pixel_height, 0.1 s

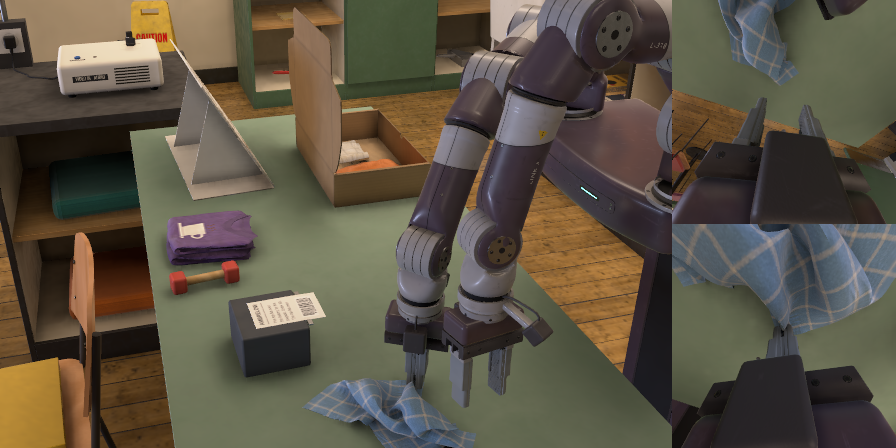R 115 793 1001, -1 100 1, -97 -1 25, 2. L 185 706 866, 1 100 -6, 89 2 45, 48. Base. Camera 815, 0 47 89, 100 1 0

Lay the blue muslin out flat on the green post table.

R414371026500496500502 L477388107498486499500 B500500500
